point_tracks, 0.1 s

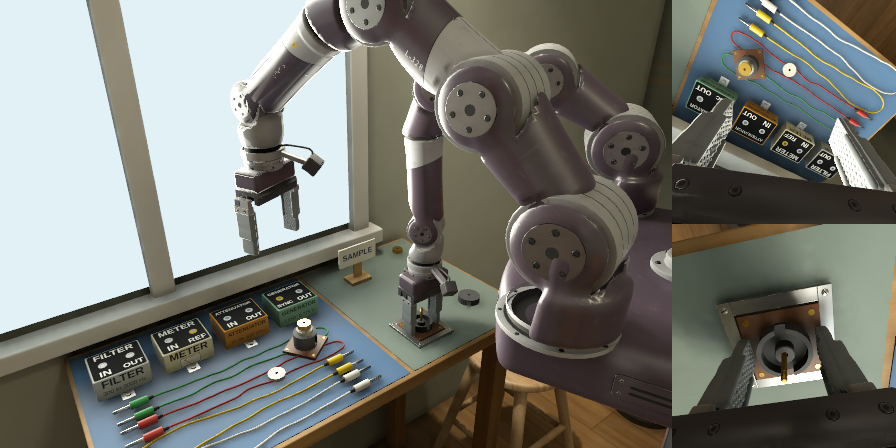R 182 207 1089, 3 90 42, -83 26 -50, 59. L -108 17 861, 4 91 42, -56 37 -74, 94. Camera 675, -3 -91 -42
0: (423.0, 271.5, 1.038)
1: (434.2, 313.8, 1.109)
2: (406.5, 326.9, 1.069)
10: (263.7, 165.2, 0.810)
11: (247.9, 247.0, 0.818)
12: (292.0, 220.7, 0.903)

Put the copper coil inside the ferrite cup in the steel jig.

0: (423.3, 265.7, 1.033)
1: (434.5, 308.5, 1.104)
2: (406.7, 321.6, 1.064)
10: (263.8, 165.2, 0.810)
11: (247.9, 246.9, 0.818)
12: (292.0, 220.7, 0.903)
